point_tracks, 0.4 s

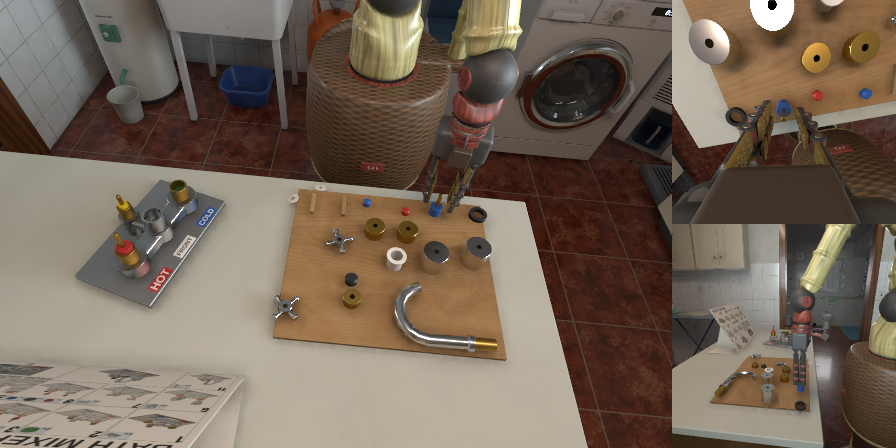R 212 -57 835, -5 59 80, -97 -22 10, 36. Camera 686, 5 -60 -80
0: (456.4, 151.9, 0.739)
1: (453.0, 198.0, 0.832)
2: (425.8, 192.1, 0.838)

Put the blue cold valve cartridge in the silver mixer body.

0: (453.3, 159.5, 0.754)
1: (450.5, 204.1, 0.847)
2: (423.8, 198.3, 0.853)
